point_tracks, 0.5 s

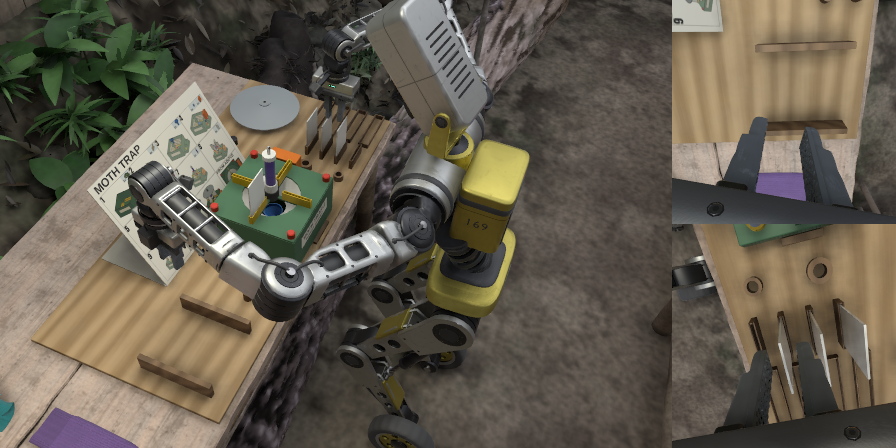R -4 -286 1681, -4 66 75, -92 -32 23, 22. L -321 65 1252, -3 64 76, 79 49 -38, 29. Base. Camera 1289, 3 -65 -76
0: (335.3, 75.4, 1.591)
1: (340.7, 115.8, 1.677)
2: (326.0, 111.3, 1.686)
10: (159.6, 216.3, 1.160)
11: (179.1, 262.9, 1.242)
12: (161.9, 250.2, 1.261)
base: (0.000, 0.000, 0.000)

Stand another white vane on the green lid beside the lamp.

0: (343.4, 78.1, 1.641)
1: (348.6, 116.9, 1.727)
2: (334.3, 112.5, 1.737)
10: (159.6, 216.3, 1.160)
11: (179.0, 262.9, 1.243)
12: (161.8, 250.2, 1.261)
